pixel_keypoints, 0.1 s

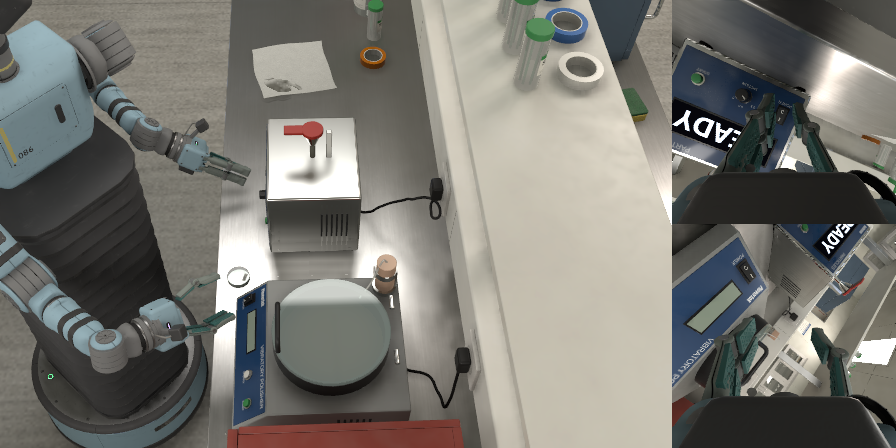R -229 142 1545, 75 -35 56, -23 -93 -28, 70. L -226 -123 1893, 88 34 33, -14 -48 87, 23. Camera 1505, 2 -60 -80

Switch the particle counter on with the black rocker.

R329648501388640501376577501 L358394501405412507405430494
